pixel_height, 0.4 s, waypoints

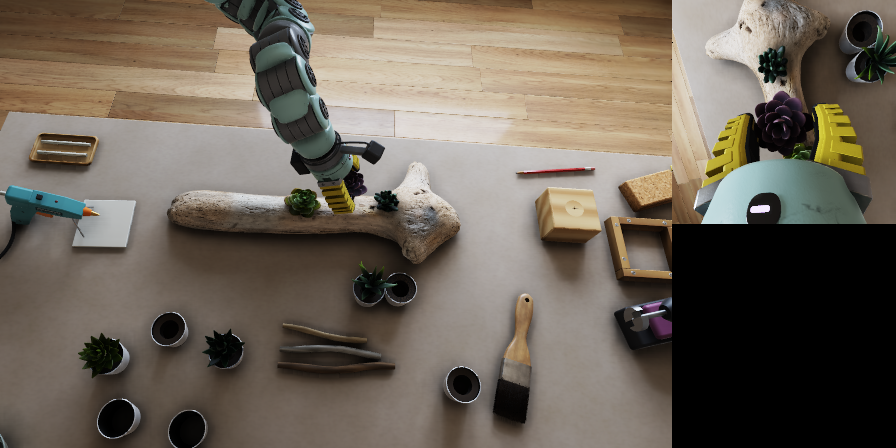R 47 682 396, 41 91 -5, -12 -1 -99, 57. Camera 812, 4 90 43, 100 -4 0

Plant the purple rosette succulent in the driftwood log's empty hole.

R348184124500494500496
